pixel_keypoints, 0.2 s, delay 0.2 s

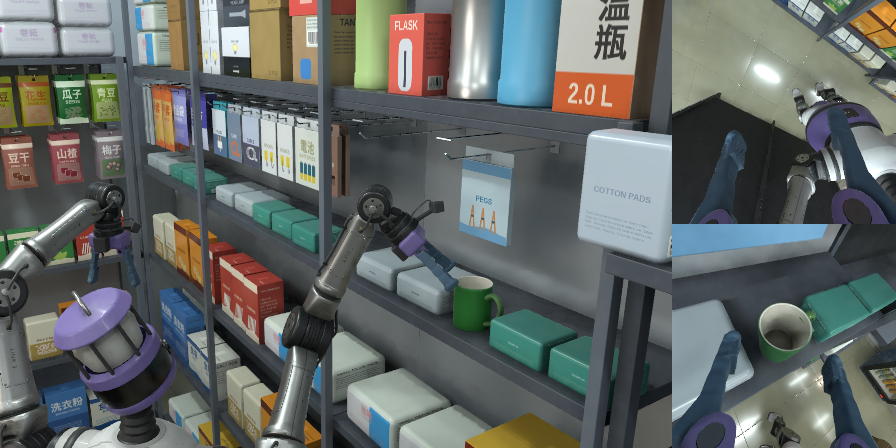R 231 102 1318, 72 68 8, -14 26 -96, 100. L -546 138 1581, 0 96 27, 98 6 -21, 100. Camera 2073, 0 -96 -27

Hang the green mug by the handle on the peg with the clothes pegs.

R570514500610560504612591500 L274512500
